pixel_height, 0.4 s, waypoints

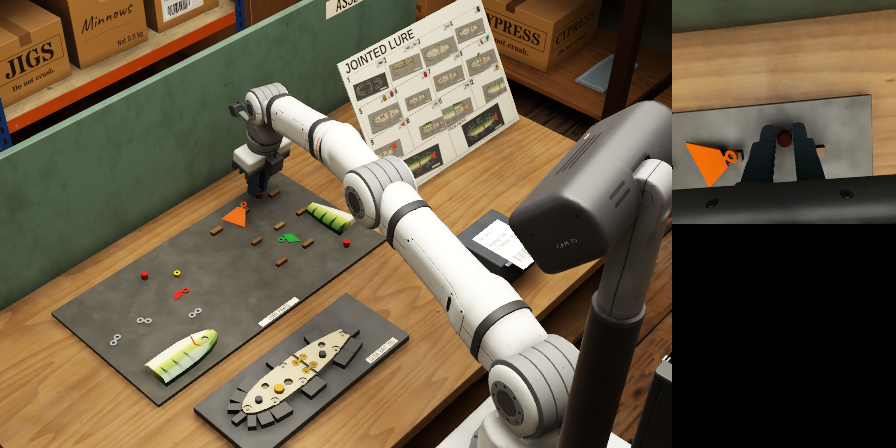R -154 1280 1578, -15 98 14, 70 0 72, 16. Base. Camera 1312, 0 66 75, 100 0 0

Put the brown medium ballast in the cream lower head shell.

R256182042500500500493 B500500500
